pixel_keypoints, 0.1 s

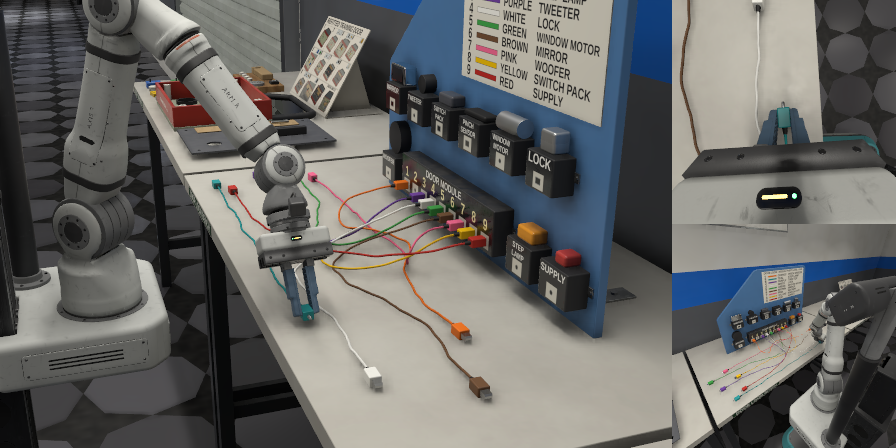R -48 130 1331, 19 97 -16, -94 13 -32, 17. Base. Camera 604, -1 -94 -34

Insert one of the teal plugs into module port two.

R457484509480591510468595513 B500500500
